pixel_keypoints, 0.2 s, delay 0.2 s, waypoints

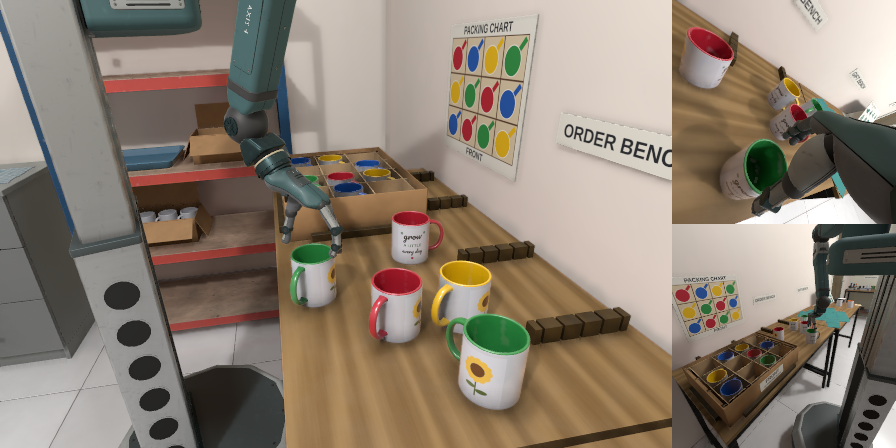R -46 33 725, 1 94 34, 87 16 -47, 92, tips 15 -7 124, 21 100 125, 4 100 125. Base. Camera 442, -5 -91 -41

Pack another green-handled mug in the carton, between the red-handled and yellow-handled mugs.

R472449514451535511499551516t500500500i500500500m500500500 B500500500
